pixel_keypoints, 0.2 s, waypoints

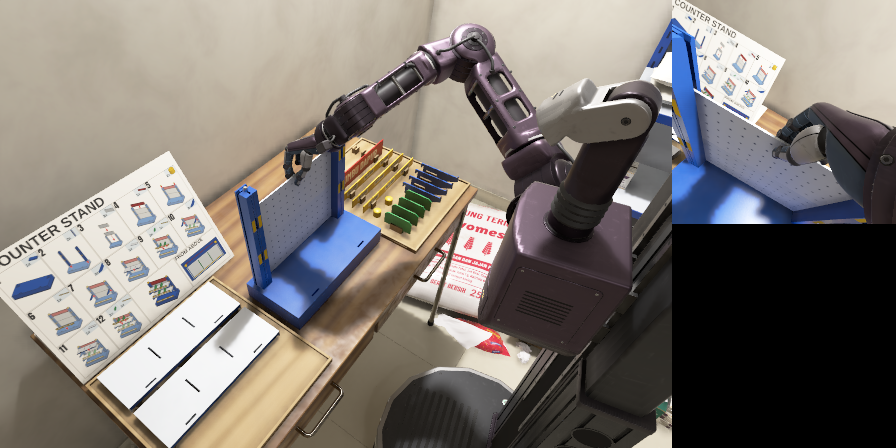R -87 -95 951, -20 82 54, -82 -44 37, 0, tips 13 34 105, 20 46 105, 5 45 106, -8 35 48, -18 35 44. Base. Camera 873, 0 -70 -72

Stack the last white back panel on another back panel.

R468354501463436499454428502t500498500i500502500m500502500r500500500l500500500
